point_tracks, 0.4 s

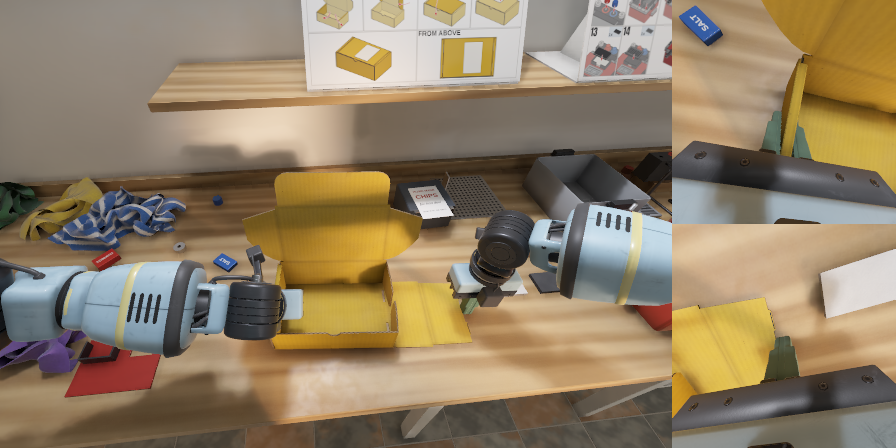R 269 170 617, 1 70 71, 100 -4 2, 0. L -114 157 612, -1 20 98, 100 -2 1, 10. Base. Head 0 46. Camera 571, 0 -70 -71
0: (486.2, 271.5, 0.532)
1: (461.1, 306.2, 0.616)
2: (470.8, 305.8, 0.617)
10: (266.4, 304.0, 0.494)
11: (286.2, 299.9, 0.612)
12: (271.6, 300.2, 0.612)
base: (0.000, 0.000, 0.000)
head: (-0.001, 0.795)

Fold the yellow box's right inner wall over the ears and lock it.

0: (484.4, 270.7, 0.534)
1: (459.4, 305.5, 0.618)
2: (469.0, 305.1, 0.619)
10: (268.2, 311.1, 0.508)
11: (287.2, 303.8, 0.626)
12: (273.2, 304.1, 0.626)
